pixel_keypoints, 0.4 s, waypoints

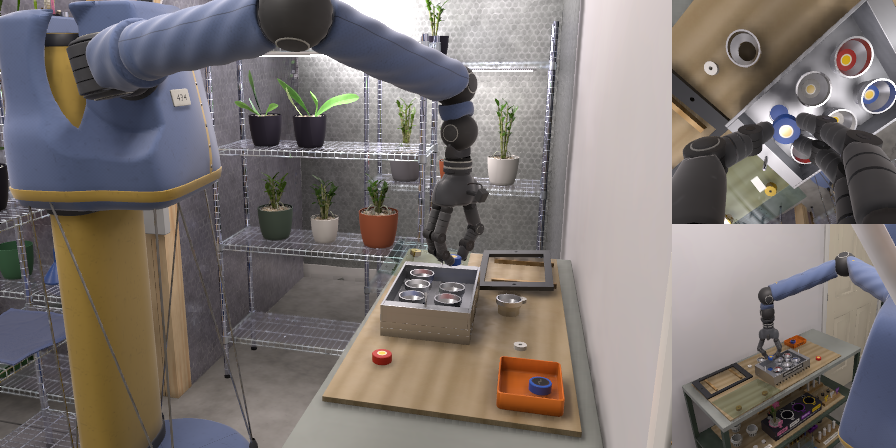R 258 63 1384, 1 97 25, -87 13 -47, 24, tips 0 -23 176, 15 23 178, -15 22 178. Base. Camera 551, -1 -97 -26

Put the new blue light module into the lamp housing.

R619496515622572512612576517t500516494i500486495m500489496
